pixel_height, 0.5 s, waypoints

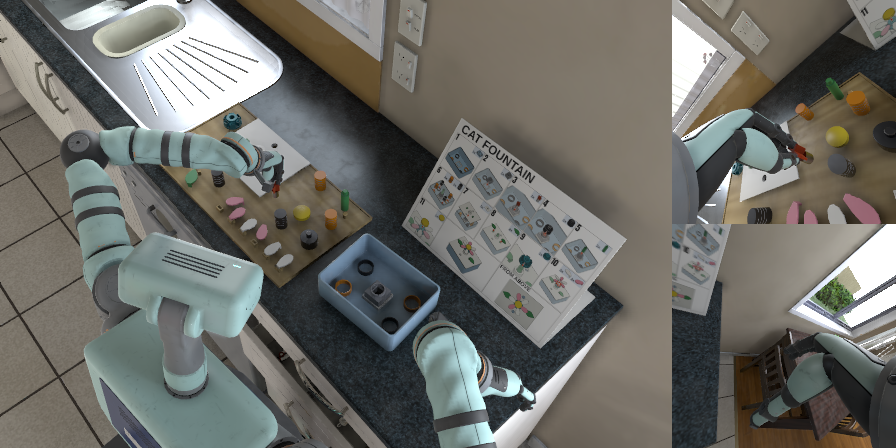R 243 984 388, 0 100 0, 100 0 -7, 81, tips 13 -10 103, 18 89 104, 3 90 105. L -141 1137 956, 0 100 1, -52 0 -86, 0, tips 13 -30 105, 21 -45 106, 5 -39 105. Base. Camera 1269, 0 80 59, 100 0 0

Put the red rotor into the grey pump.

R491398284 L337229139500540501500t502490497i498507497m500504498 B500500500
